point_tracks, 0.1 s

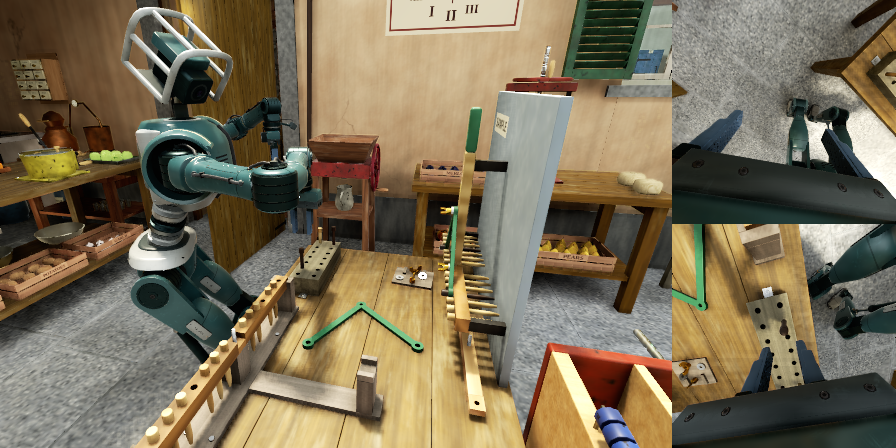R -99 15 1027, 1 93 36, -97 -9 24, 34. L -244 -249 1386, 0 93 37, 23 36 -91, 110. Base. Camera 571, -1 -93 -37
0: (299.6, 188.7, 0.983)
1: (310.0, 228.9, 1.020)
2: (292.8, 227.2, 1.034)
10: (271.5, 129.3, 1.342)
11: (274.9, 163.7, 1.327)
12: (272.6, 157.3, 1.445)
base: (0.000, 0.000, 0.000)

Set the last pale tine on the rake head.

0: (305.5, 183.8, 1.032)
1: (315.4, 222.3, 1.070)
2: (298.8, 220.8, 1.083)
